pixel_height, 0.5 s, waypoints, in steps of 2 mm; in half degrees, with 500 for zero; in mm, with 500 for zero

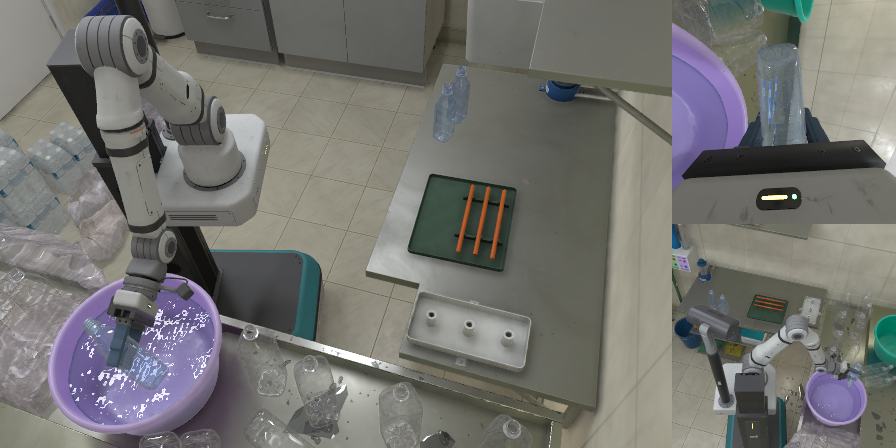R -467 908 436, -20 32 -93, 7 -94 -34, 50. Camera 1892, -6 78 63, 100 8 0

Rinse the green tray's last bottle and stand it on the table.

R182321527494453537497
